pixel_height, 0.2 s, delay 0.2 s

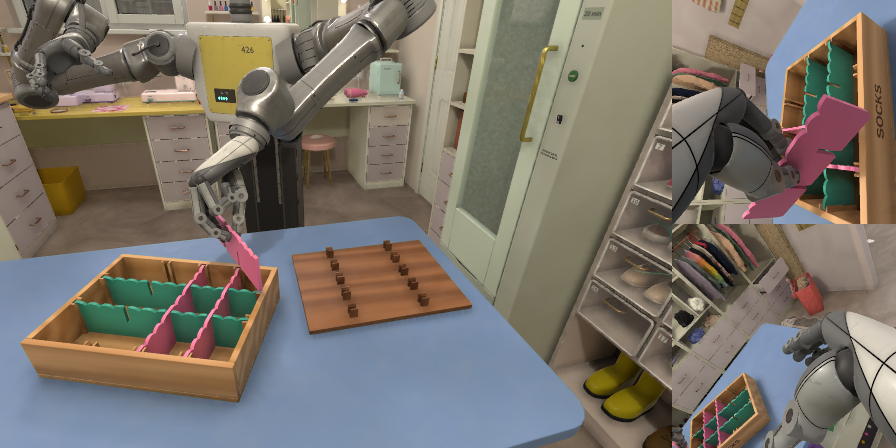R -547 109 818, 67 42 -61, -72 20 -66, 104, tips 9 -10 133, 25 112 135, 7 113 135, -11 113 131. L -168 297 503, 23 88 -41, 84 4 54, 1, tips 17 -41 134, 25 -58 136, 6 -58 135, -11 -47 60. Base. Camera 454, 1 49 87, 100 -1 0

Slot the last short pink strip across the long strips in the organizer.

R074076345500500500500 L172242151499554502499t500490497i499506498m500504498r500500500 B500500500
